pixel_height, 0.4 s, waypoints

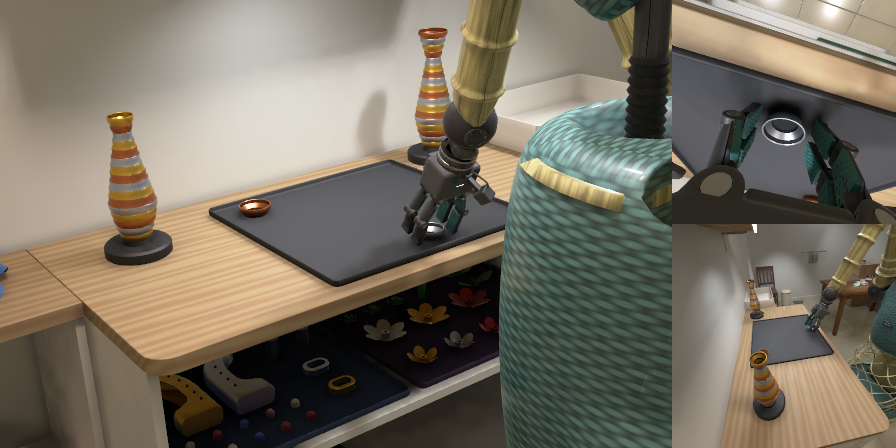R 133 638 1583, -25 89 37, -83 0 -56, 65. Camera 669, -2 37 93, 100 5 0

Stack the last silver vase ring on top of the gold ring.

R430223031499500500484
